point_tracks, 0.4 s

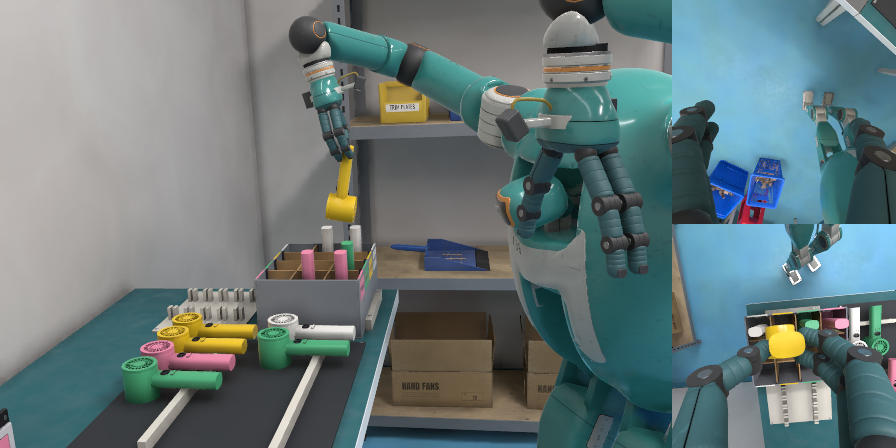R 18 -144 1389, 31 94 14, -21 22 -95, 21, tips 0 -19 144, 12 21 147, -12 17 146. L 227 16 677, 5 97 23, -34 -20 92, 126, tips 0 75 145, 12 -74 147, -12 -74 147. Base. Camera 497, -5 -97 -23
0: (324.9, 91.4, 1.372)
1: (346.0, 148.9, 1.408)
2: (341.8, 151.4, 1.369)
3: (0.000, -0.019, 0.144)
4: (0.012, 0.021, 0.147)
5: (-0.012, 0.017, 0.146)
10: (574.4, 113.5, 0.649)
11: (526.3, 224.0, 0.744)
12: (625.5, 257.7, 0.610)
13: (0.000, 0.075, 0.145)
14: (0.012, -0.074, 0.147)
15: (-0.012, -0.074, 0.147)
base: (0.000, 0.000, 0.000)

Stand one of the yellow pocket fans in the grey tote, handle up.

0: (313.9, 105.2, 1.387)
1: (344.9, 157.7, 1.409)
2: (342.7, 159.1, 1.384)
3: (0.000, 0.011, 0.129)
4: (0.012, -0.008, 0.134)
5: (-0.012, -0.003, 0.137)
10: (574.0, 114.0, 0.649)
11: (526.1, 224.5, 0.744)
12: (625.2, 258.3, 0.609)
